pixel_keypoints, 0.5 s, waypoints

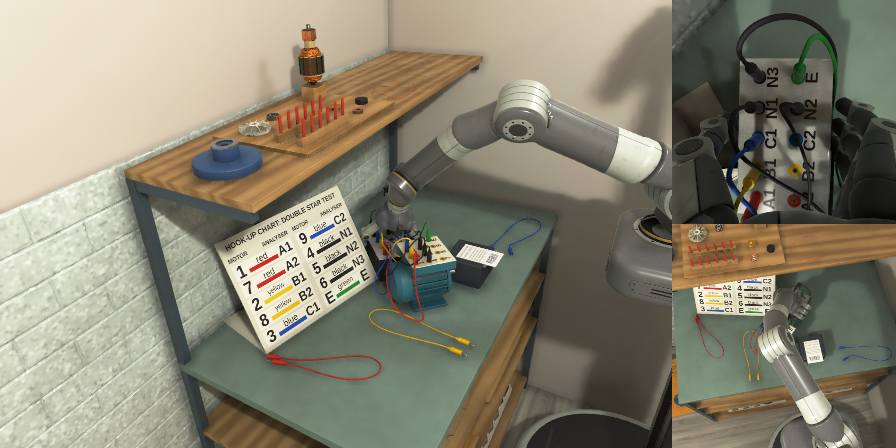R 154 57 1588, -11 61 78, 98 -7 19, 131, tips 0 -78 176, 30 76 178, 0 76 178, -30 76 178. Base. Camera 910, -6 -87 -49

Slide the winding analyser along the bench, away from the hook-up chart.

R556490500528529501569523499t500508499i500487500m500488500r500487500 B500500500
